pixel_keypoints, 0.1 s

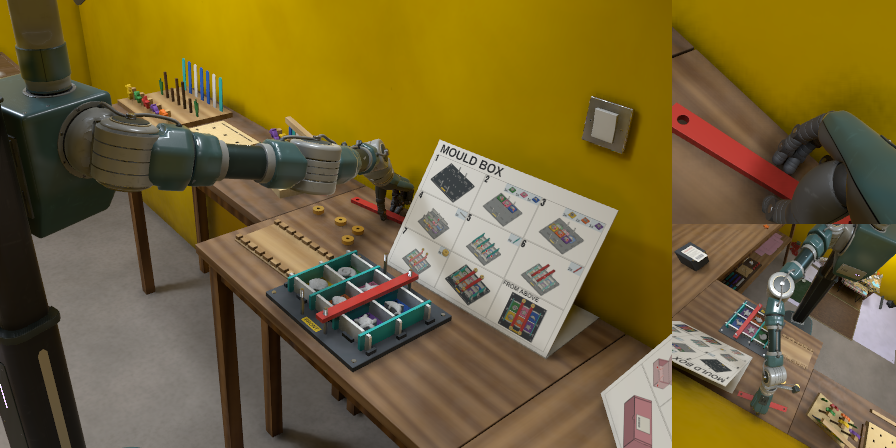R 137 -31 1699, 0 86 52, 68 -38 63, 29, tips 15 23 125, 23 68 125, 6 67 125, -10 40 66, -21 39 60. Base. Camera 833, 2 -87 -50

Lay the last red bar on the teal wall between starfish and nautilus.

R554419501547487503557478499t500506500i500495500m500495500r500500500l500500500 B500500500
